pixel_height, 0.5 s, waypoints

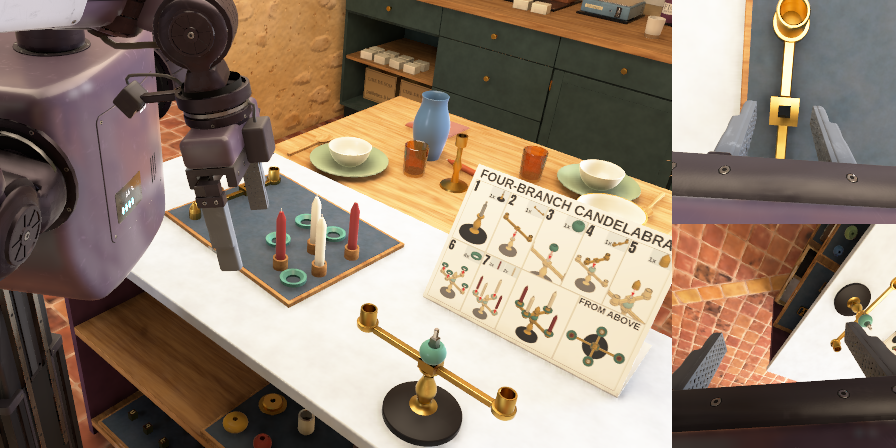R -72 371 591, 19 98 -3, 13 0 99, 110. L -182 803 1525, 24 94 24, 70 0 -72, 49. Base. Camera 866, 3 52 85, 100 -6 0

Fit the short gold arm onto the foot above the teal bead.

R244225495 L245186030 B500500500
